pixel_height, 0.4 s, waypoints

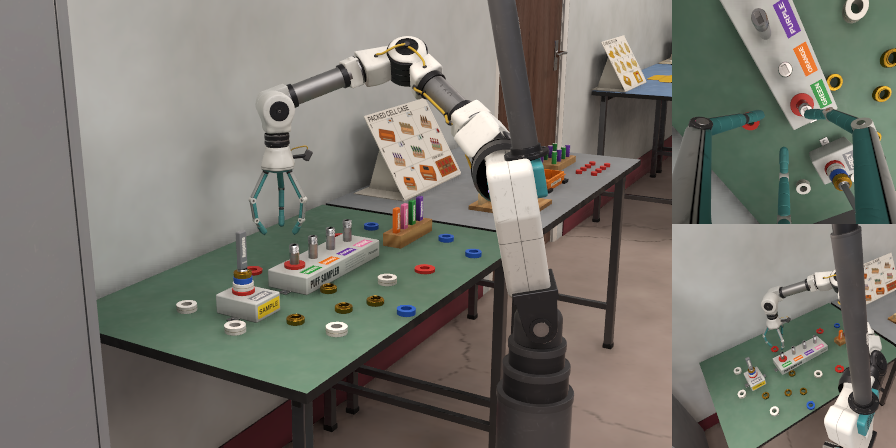R -147 656 2158, 0 100 0, -2 0 -100, 70, tips 0 -41 199, 36 21 199, -36 21 199. Base. Camera 795, 0 29 96, 100 2 0

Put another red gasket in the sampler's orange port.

R252255046500500500501t500500500i500500500m500500500 B500500500
